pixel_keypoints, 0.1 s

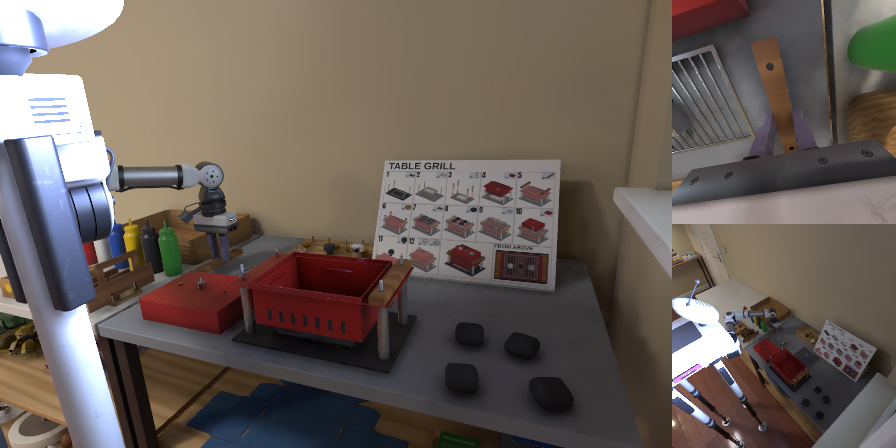R -316 87 1146, 6 96 28, -91 -6 42, 25. Base. Camera 423, -6 -96 -28

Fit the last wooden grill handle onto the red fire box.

R378464471388530476382529467 B500500500
